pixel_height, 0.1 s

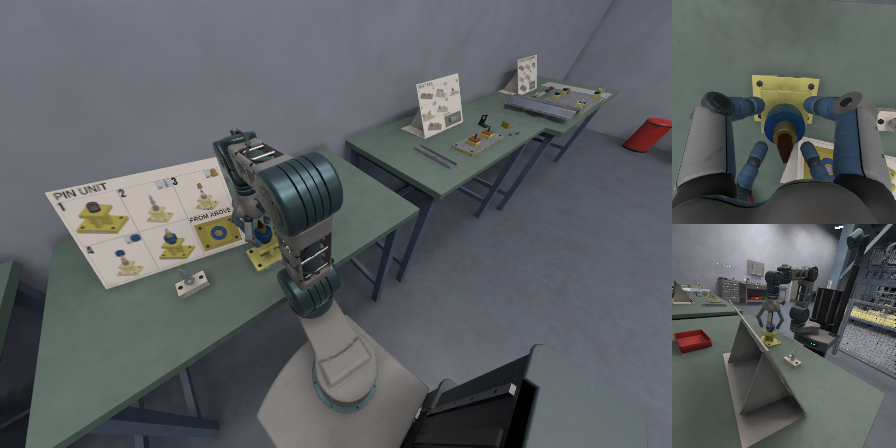R -230 515 470, 0 100 0, -100 0 7, 76, tips 0 -47 157, 47 0 158, 0 48 158, -48 0 157. Base. Camera 627, 0 72 70, 100 0 0

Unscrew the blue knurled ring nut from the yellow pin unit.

R259223113500500500500t500500500i500500500m500500500r500500500 B500500500
